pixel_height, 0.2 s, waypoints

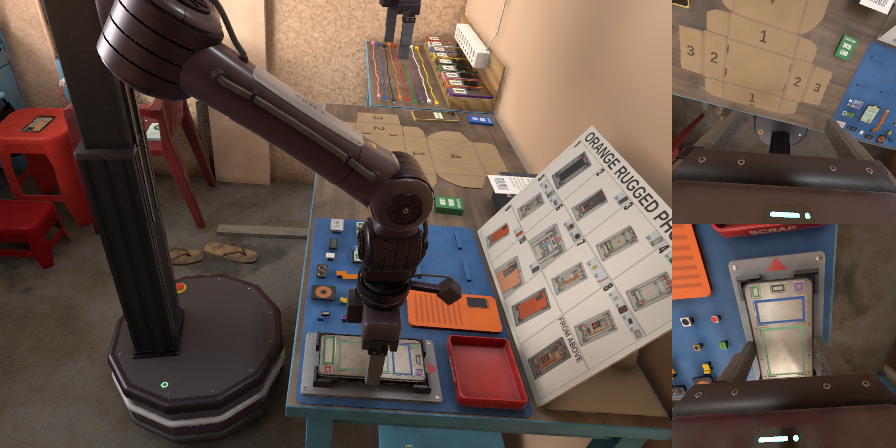R 88 568 445, 0 100 0, -4 0 -100, 76. L 149 293 1056, 0 100 0, 16 0 -99, 110. Base. Camera 607, 4 60 80, 100 -6 0

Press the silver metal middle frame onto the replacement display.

R371351038500500500490 L395043314500500500500 B500500500
